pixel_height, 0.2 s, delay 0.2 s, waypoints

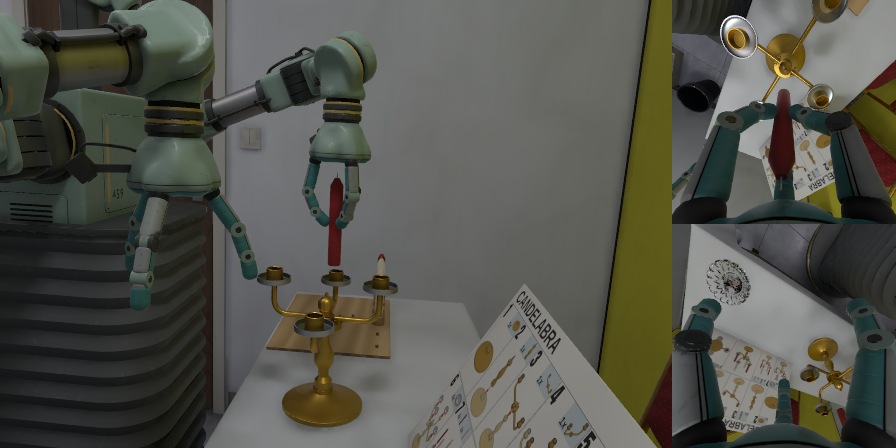R -170 156 535, 0 100 0, 10 0 99, 142, tips 0 -82 147, 71 41 147, -71 41 147. L 6 128 785, -1 100 0, 55 1 83, 16, tips 0 15 146, 15 -8 146, -14 -7 146. Base. Camera 464, 1 17 99, 100 -4 0

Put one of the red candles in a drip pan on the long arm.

R176272309500500500500 L317226338501500499486t500491495i488507494m509506495 B501500500
